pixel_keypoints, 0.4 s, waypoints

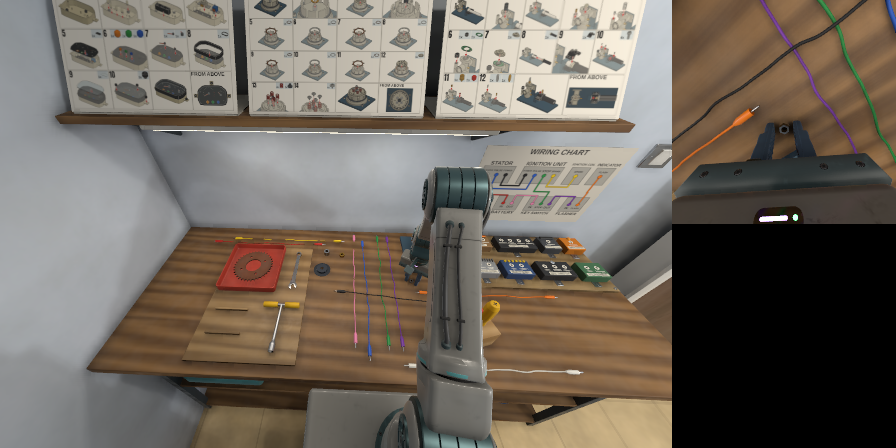R 282 209 896, 0 75 66, -83 -36 42, 26. Base. Head 2 41. Camera 761, 0 -75 -66

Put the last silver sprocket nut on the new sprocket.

R581550500577584506571580494 B500500500
